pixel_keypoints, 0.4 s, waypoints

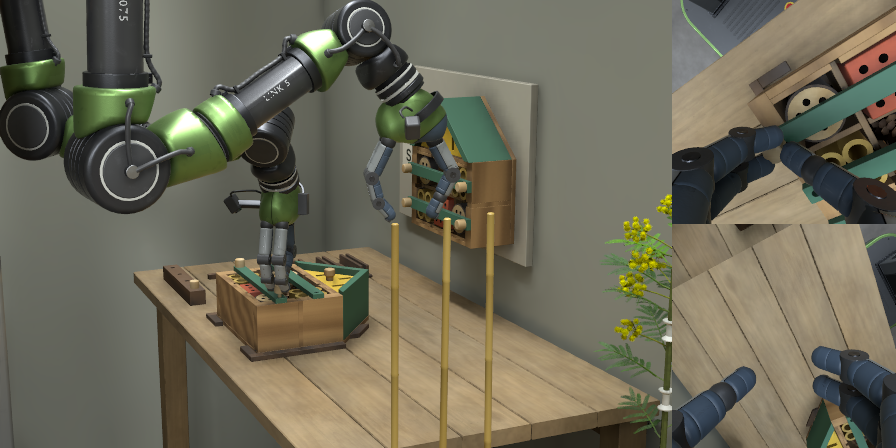R 97 -22 1443, 1 98 22, -100 2 -5, 40, tips 0 -29 145, 12 28 146, -12 28 147. L -83 84 1659, -1 99 13, 26 -13 96, 0, tips 0 6 143, 12 -9 145, -12 -13 146. Base. Camera 555, -1 -98 -22

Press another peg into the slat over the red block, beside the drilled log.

R574336500594473500551474500t500500500i500500500m500500500 L444478502446595501443598504t500474483i500521489m500524488 B500500500
